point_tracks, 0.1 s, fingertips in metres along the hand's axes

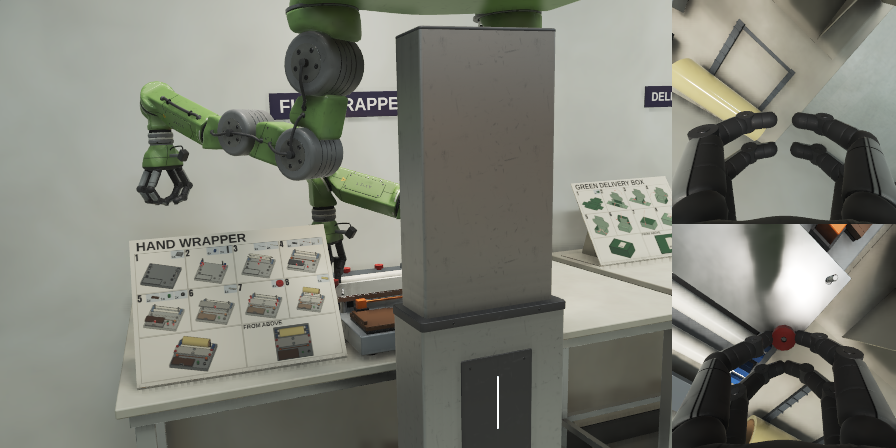R -22 137 1392, 5 99 15, -55 15 -82, 19, tips 19 -17 146, 18 18 146, -18 5 141, -18 -5 141. L -418 -46 1377, 4 99 15, -60 15 -78, 14, tips 18 15 131, 18 -15 131, -18 -15 130, -18 15 131. Base. Camera 462, -4 -99 -15
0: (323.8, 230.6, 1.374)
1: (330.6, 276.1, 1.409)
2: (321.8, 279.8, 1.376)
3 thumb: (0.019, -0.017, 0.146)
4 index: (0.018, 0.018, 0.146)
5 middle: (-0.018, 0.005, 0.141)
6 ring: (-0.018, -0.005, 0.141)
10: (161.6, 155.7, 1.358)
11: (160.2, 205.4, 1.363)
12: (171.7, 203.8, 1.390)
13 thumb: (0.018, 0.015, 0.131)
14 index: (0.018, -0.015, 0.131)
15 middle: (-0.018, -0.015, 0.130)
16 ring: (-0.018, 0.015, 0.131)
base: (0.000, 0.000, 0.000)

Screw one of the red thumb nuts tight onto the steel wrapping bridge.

0: (326.1, 230.0, 1.380)
1: (332.7, 276.4, 1.404)
2: (324.1, 277.9, 1.392)
3 thumb: (0.019, 0.004, 0.136)
4 index: (0.018, -0.013, 0.130)
5 middle: (-0.018, -0.012, 0.132)
6 ring: (-0.018, 0.011, 0.132)
10: (161.6, 155.8, 1.359)
11: (160.1, 205.5, 1.364)
12: (171.6, 203.8, 1.390)
14 index: (0.018, -0.014, 0.130)
